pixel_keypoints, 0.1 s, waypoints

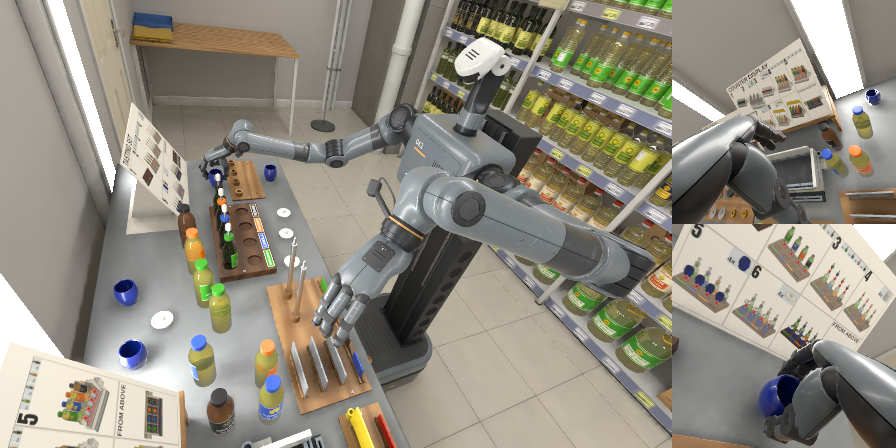R -473 -189 1275, -18 74 64, -98 -8 -18, 49, tips 16 13 123, 26 79 125, 6 78 124, -13 40 59. L 20 131 534, -17 75 64, 67 -39 63, 96, tips 17 13 122, 29 -106 123, 6 -107 125, -18 -107 121. Base. Camera 815, 17 -75 -64

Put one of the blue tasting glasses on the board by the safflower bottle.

R390380473399424472385421477t501514498i499492499m500492498r500501498 L527542500532591500488648500 B500500500
